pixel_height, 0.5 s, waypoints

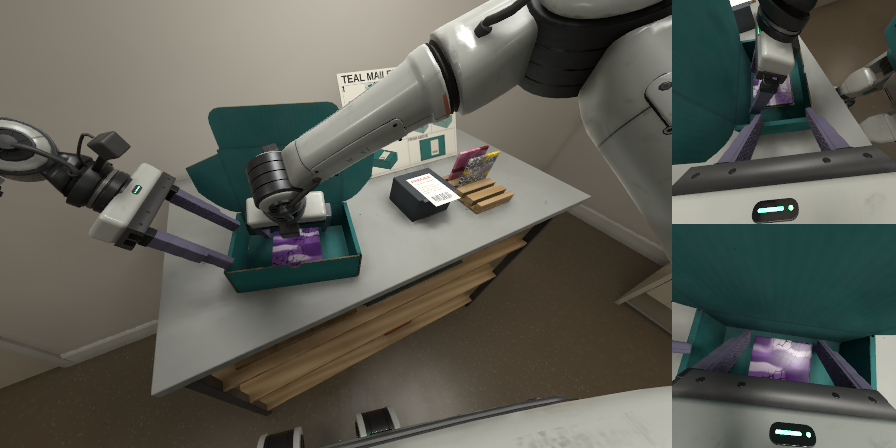R -96 390 361, -8 87 49, 99 0 16, 122. L -202 324 269, 64 76 11, 17 0 -98, 80. Base. Head -10 46. Camera 419, 0 72 70, 100 0 0

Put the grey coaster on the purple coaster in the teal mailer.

R295219096500500500503 L228243089500501501500 B500500500 E501500
